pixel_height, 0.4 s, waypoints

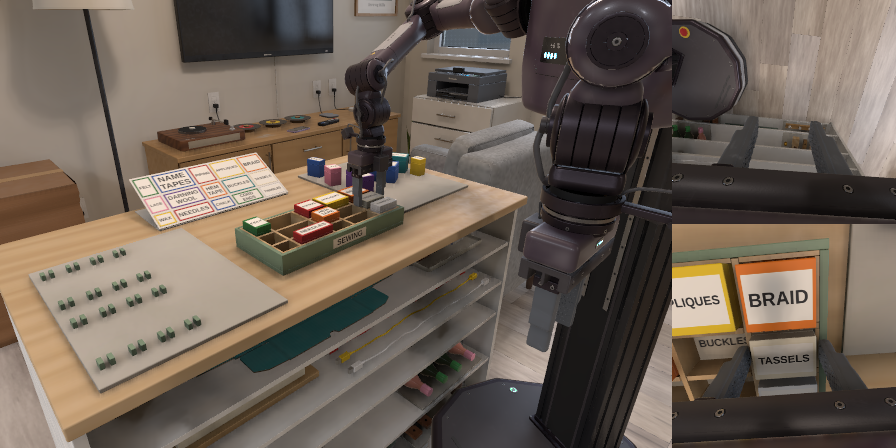R 81 405 1058, 0 100 0, 73 0 68, 69. L 229 299 401, 0 100 0, -72 0 -69, 51. Base. Camera 467, 0 41 91, 100 0 0

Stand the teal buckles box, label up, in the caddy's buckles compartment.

R369194068501500500506 L551324167500499501500 B500500500
